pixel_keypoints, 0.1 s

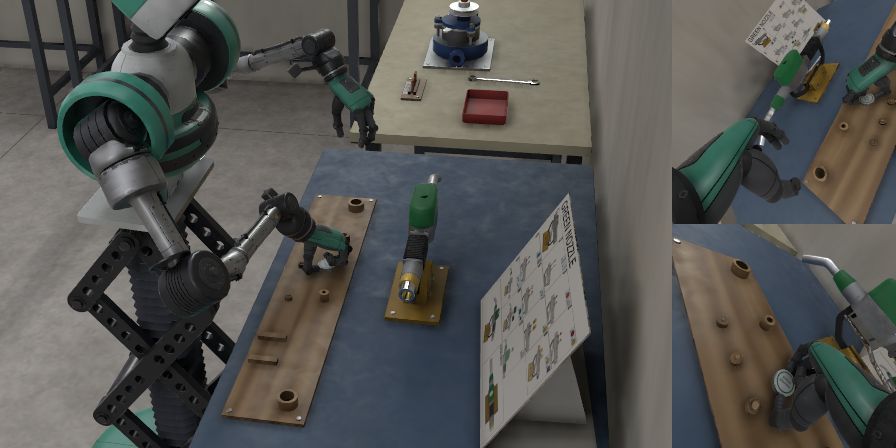R -17 99 2049, 5 84 53, 90 -27 35, 21, tips 16 21 106, 17 71 108, 6 44 74, -10 40 66, -22 39 59. L 36 -198 2146, 3 83 55, -76 -34 56, 52, tips 15 -13 124, 24 -81 125, 6 -81 125, -10 -40 66, -21 -39 60. Base. Camera 1969, -3 -85 -53

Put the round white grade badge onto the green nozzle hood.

R488494499483568499499561498t501504499i500497498m500500497r500500497l501501498 L514296500502360501528376499t500500500i500500500m500500500r500500500l500500500 B500500500
